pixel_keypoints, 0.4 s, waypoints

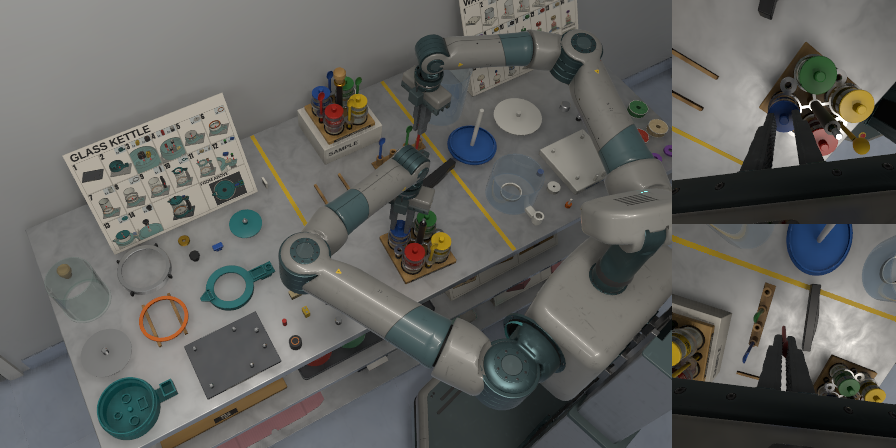R 222 -255 1700, 0 52 85, 63 66 -41, 6. L 164 4 1640, 0 52 85, 94 29 -18, 25. Base. Camera 2291, 0 -51 -86

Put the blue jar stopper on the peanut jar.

R587308500580351499585358501 L565451484569495485553488484 B500500500
